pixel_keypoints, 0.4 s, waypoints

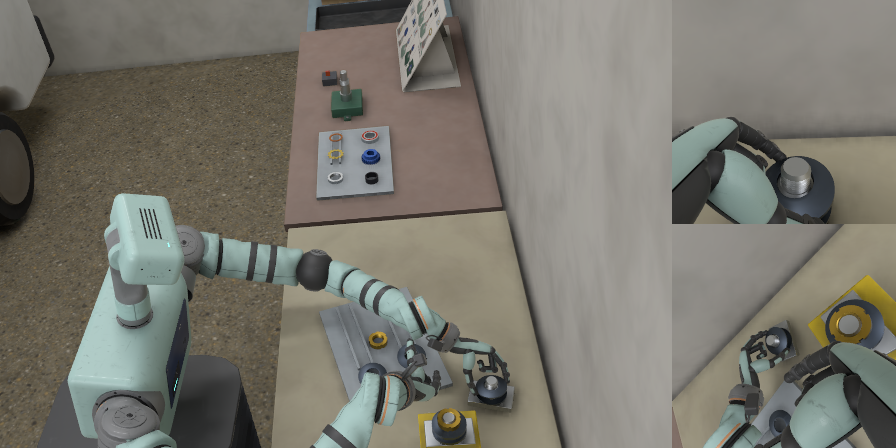R 160 248 1422, 15 -55 83, 59 72 37, 51, tips 12 -4 104, 13 82 105, 6 37 62. L 316 329 1599, 32 95 -3, -94 31 -14, 39, tips 13 -5 105, 13 -75 105, 5 -37 53. Base. Camera 1383, -12 -74 -66

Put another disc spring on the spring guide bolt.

R582774500576683501596718499t500500500i500500500m500500499 L635657496643744502662734500t501488500i501512500m500500501 B500500500
